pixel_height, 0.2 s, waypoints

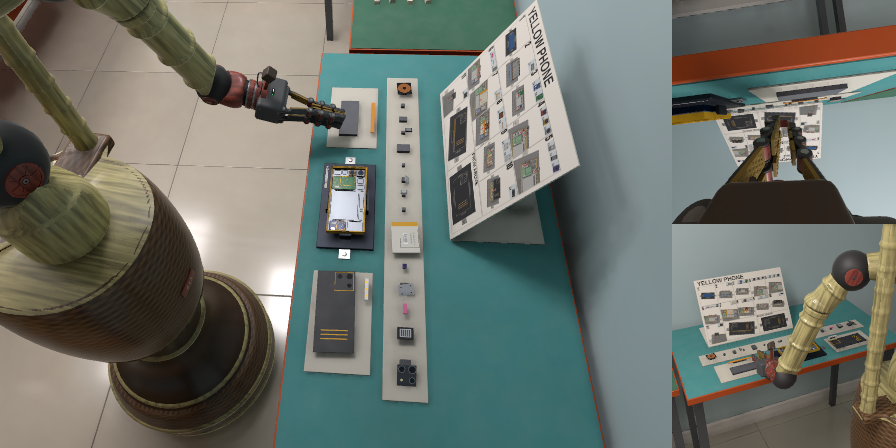R -26 768 733, 95 30 -7, 10 -8 99, 11. Base. Camera 835, -3 86 50, 100 3 0

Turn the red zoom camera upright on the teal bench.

R335120051490497492497 B500500500
